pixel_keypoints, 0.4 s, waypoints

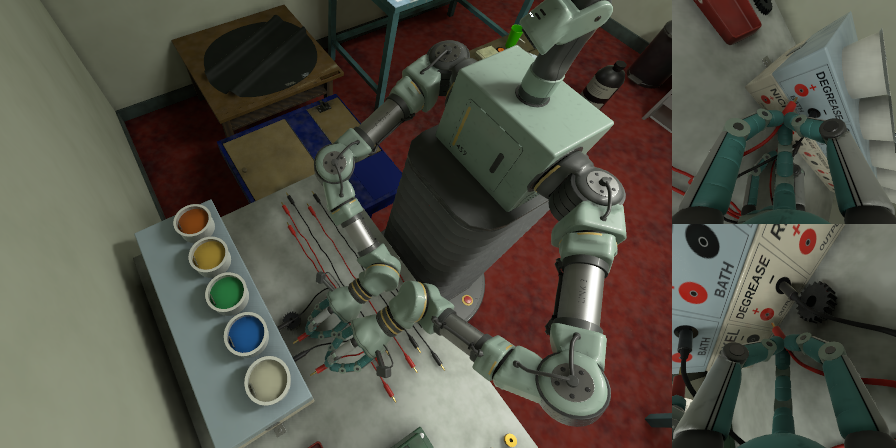R -61 268 928, -73 64 23, 42 16 89, 2, tips 0 -8 145, 9 3 145, -9 3 146. L -9 303 807, -74 61 28, -47 -17 -86, 2, tips 0 8 145, 9 -4 146, -9 -4 146. Base. Camera 1788, 2 -48 -88

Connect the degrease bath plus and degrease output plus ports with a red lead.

R507619499470660501472659493t500502499i495499498m505498498 L533663497490707499493706492t500499499i495501497m505501498
